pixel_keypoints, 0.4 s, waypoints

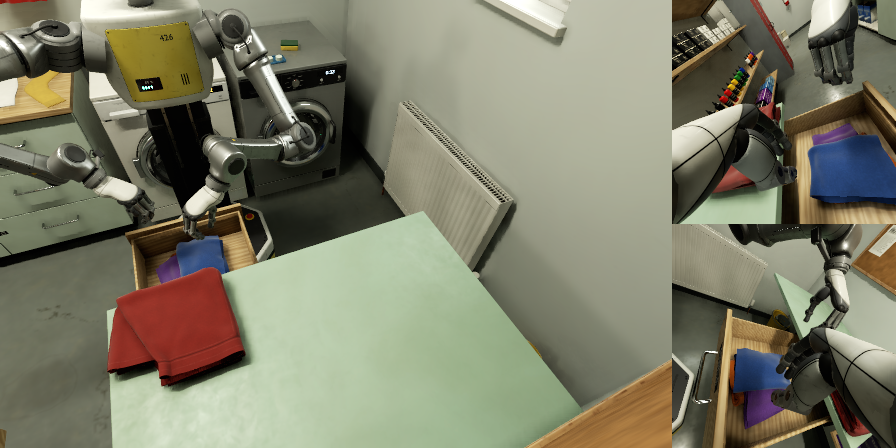R -596 -32 1124, 2 66 75, 99 11 -12, 25, tips 15 30 134, 25 72 135, 7 72 135, -11 72 131. L -389 10 1075, -7 68 73, 72 -47 51, 25, tips 15 -30 134, 25 -71 135, 6 -71 136, -11 -72 132. Base. Camera 1748, 5 -66 -75

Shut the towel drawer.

R279433508291474510304480501t500500500i500501500m500501500r500501500 L381445518394482519381497513t500500500i500500500 B500500500
